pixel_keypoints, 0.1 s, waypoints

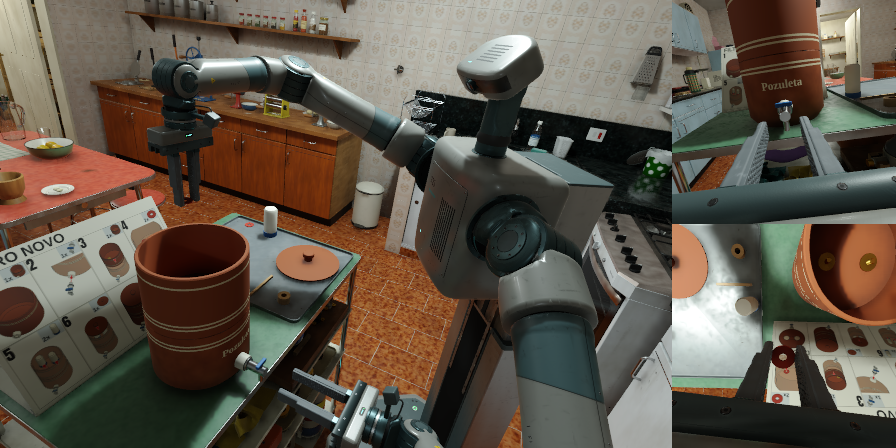R -344 -61 853, -11 88 46, -54 34 -77, 31. L -90 327 748, -90 -28 32, 42 -38 83, 44. Base. Camera 1543, 10 -88 -46

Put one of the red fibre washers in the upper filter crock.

R362398398370474406361486402 L508778500463722500446757501 B500500500
